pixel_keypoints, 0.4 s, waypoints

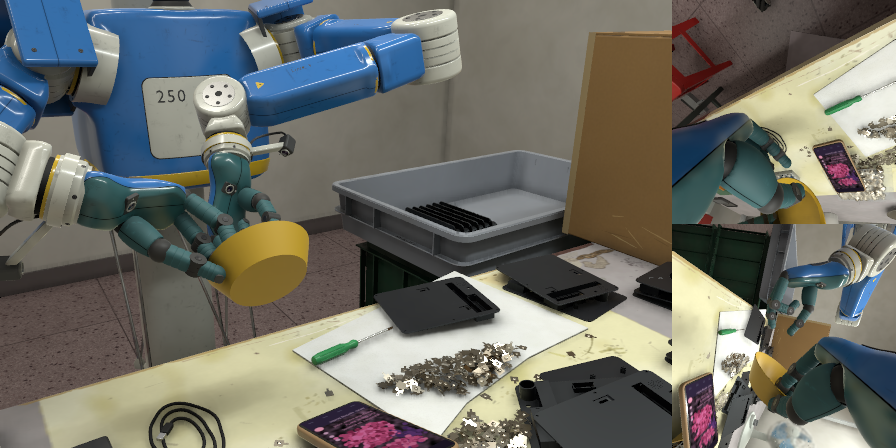R -112 41 564, 78 62 -13, 45 -40 80, 0, tips 15 39 124, 21 51 126, 4 53 125. L -82 27 691, 57 44 -69, 49 -86 -14, 13, tips 15 -27 124, 15 -66 126, 6 -44 74. Base. Camera 1155, 0 -94 -33

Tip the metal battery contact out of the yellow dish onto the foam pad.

R291448500t505522491i499485494m500494497 L386502497422536472415581480t500500500i500500500m500500500 B500500500
